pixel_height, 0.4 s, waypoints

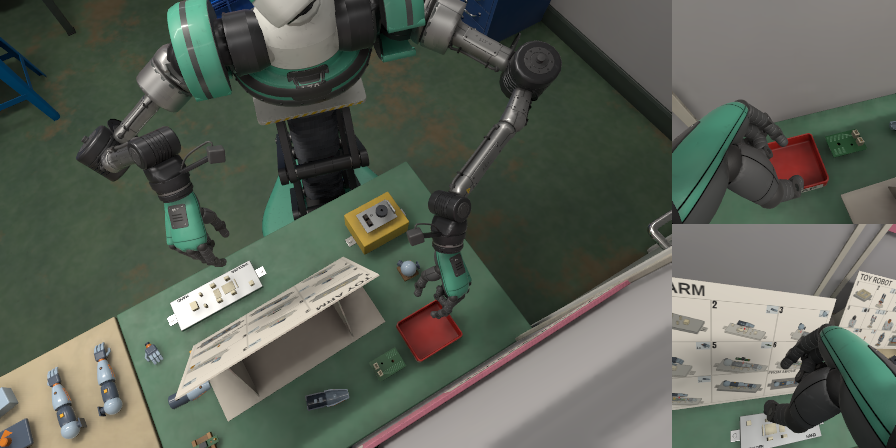R -261 775 300, 27 96 0, 1 0 -100, 26, tips 15 18 124, 15 75 125, 6 43 74, -10 40 66, -21 39 60. L 139 933 225, -41 87 -27, -56 -1 83, 24, tips 15 -19 124, 15 -73 125, 6 -44 74, -10 -40 66, -21 -39 60. Base. Camera 1070, -5 91 40, 100 6 0

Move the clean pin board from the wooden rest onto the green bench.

R222246295500500500499t500500500i500500500m500500500r500500500l500500499 L409353066491509511502t500501500i500497500m500500500r500500500l500500500 B500500500
